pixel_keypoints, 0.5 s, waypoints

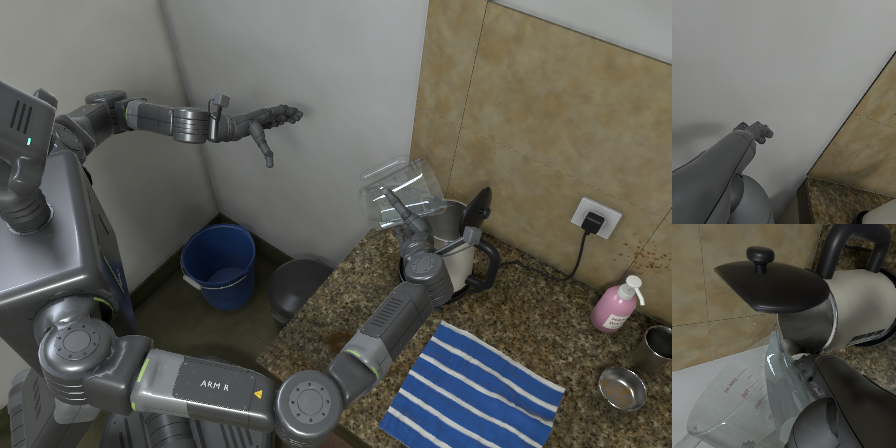R 128 -46 1131, -46 -78 41, 45 19 87, 96, tips 14 -12 122, 20 112 120, 4 105 125, -13 104 122, -28 102 104. L -104 -184 1275, 81 54 24, -33 75 -58, 96, tips 15 36 106, 21 -129 107, 4 -130 108, -13 -131 104, -30 -124 85. Camera 1139, -1 -61 -79

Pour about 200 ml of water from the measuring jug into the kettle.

R594536501556451498570472496t499523503i500479506m501483501r502491502l500501500 L408330500443403500463352500t501500500i500499499m500500500r500500500l500499498
